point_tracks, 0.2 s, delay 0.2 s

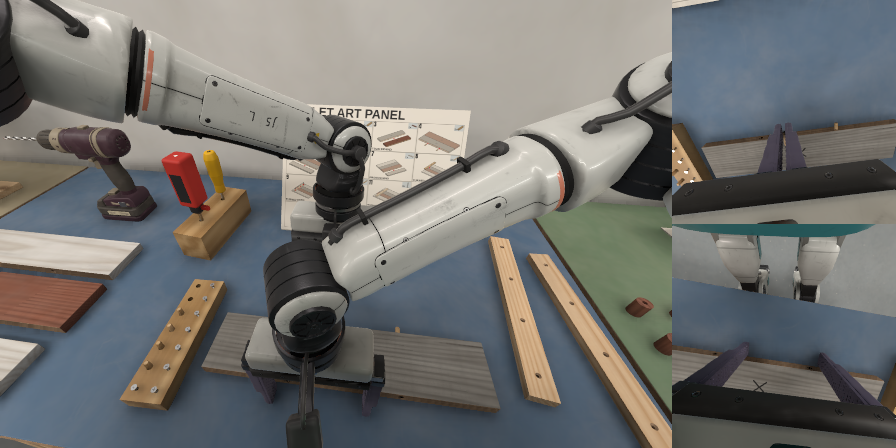R -26 249 385, 0 77 64, -99 -7 8, 128. L -1 120 469, -2 85 53, 99 8 -9, 6. Base. Head 0 40. Camera 453, 0 -77 -64
0: (312.3, 360.1, 0.308)
1: (368.3, 403.3, 0.379)
2: (266.7, 390.2, 0.391)
10: (336.2, 235.3, 0.405)
11: (342.1, 292.5, 0.468)
12: (327.2, 290.9, 0.470)
base: (0.000, 0.000, 0.000)
head: (-0.001, 0.699)

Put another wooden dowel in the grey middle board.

0: (312.4, 360.1, 0.308)
1: (368.4, 403.3, 0.379)
2: (266.7, 390.2, 0.391)
10: (323.9, 238.4, 0.413)
11: (329.6, 294.0, 0.476)
12: (318.5, 292.8, 0.478)
head: (-0.002, 0.699)
